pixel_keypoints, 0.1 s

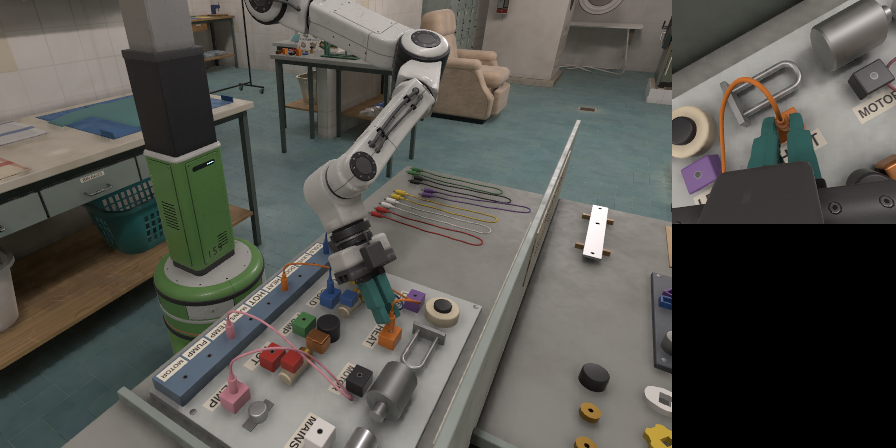R 82 145 683, 40 92 -5, -79 32 -53, 12. Base. Camera 535, -1 -86 -50

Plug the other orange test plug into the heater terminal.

R519537507553632503544641512 B500500500
